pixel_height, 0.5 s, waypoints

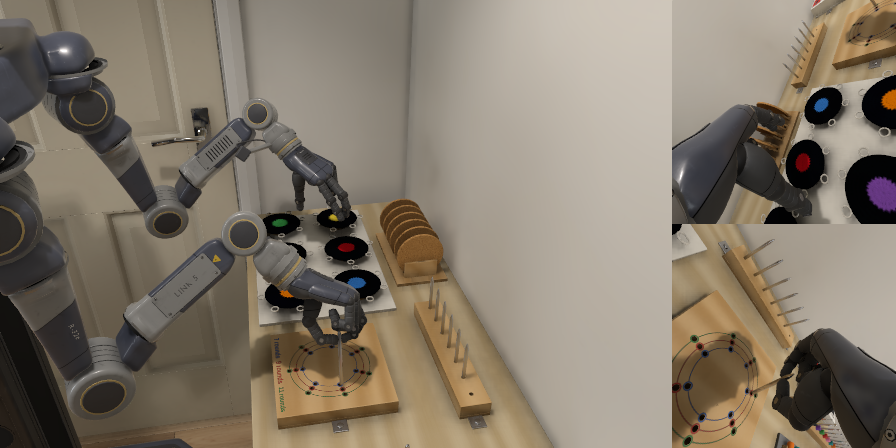R -5 608 659, 16 90 -41, 98 -9 19, 0, tips 17 36 106, 19 53 108, 6 44 66, -10 41 60, -22 41 54. L -47 574 1044, 19 98 2, -79 14 59, 96, tips 15 12 123, 23 -106 124, 6 -106 125, -10 -40 66, -21 -39 60. Base. Camera 704, -1 50 86, 100 3 0

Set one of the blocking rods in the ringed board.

R342350086500500500501t501502499i501498499m500500500r500500500l501500500 L320209130t500500500i500500500r500500500l500500500 B500500500
